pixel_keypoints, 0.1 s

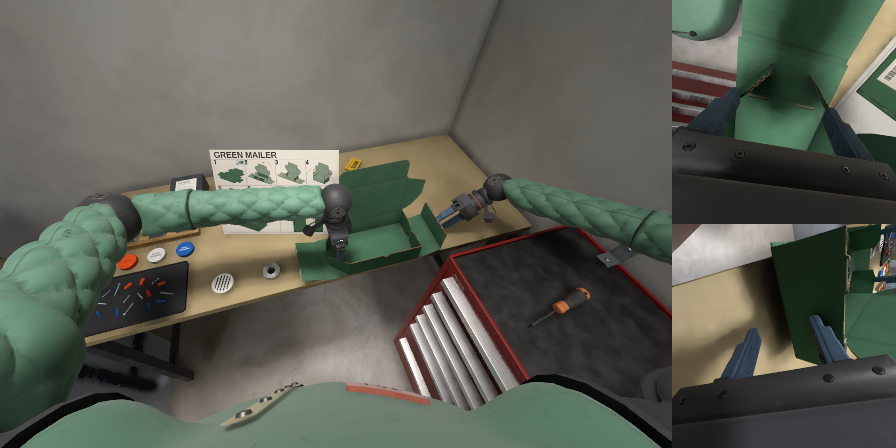R 367 -3 924, -74 55 40, -63 -33 -71, 59. L -1 68 842, 0 61 79, -26 -76 59, 98. Base. Head -2 52. Camera 791, 0 -61 -79

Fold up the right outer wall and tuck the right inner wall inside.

R628470498601506502592494494 L499499506494509509505557503 B500500500
